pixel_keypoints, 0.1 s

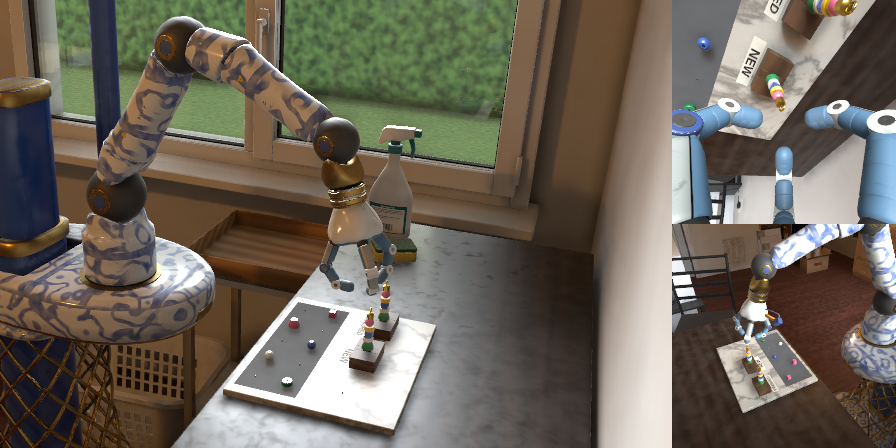R 53 108 1290, 21 95 24, 93 -11 -35, 44, tips 0 -30 132, 25 15 133, -26 15 133. Base. Camera 731, 6 -92 -38

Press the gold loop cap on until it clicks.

R499479507505586501542572498i500500500m500500500 B500500500
